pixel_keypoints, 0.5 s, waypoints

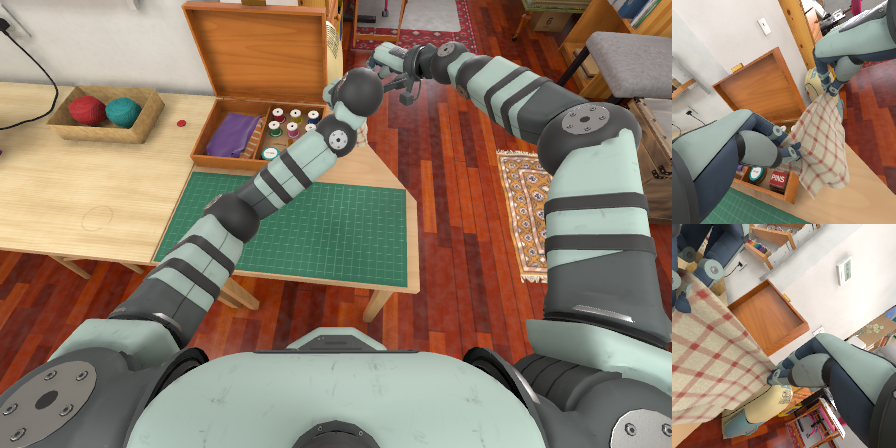R 83 -353 659, -36 9 93, -64 -75 -17, 0, tips 13 31 106, 14 42 105, 6 42 107, -9 36 47. L 27 -253 610, 20 17 96, 58 77 -26, 0, tips 13 -32 106, 22 -40 105, 6 -41 107, -8 -36 47. Base. Head 0 62. Camera 1367, 0 -47 -88

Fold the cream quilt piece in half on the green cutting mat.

R560229502534286502530276502t502528490i502487495m497487492r500500500 L499275500513335500507326500t502477491i494509495m498512494r500500500 B564602654
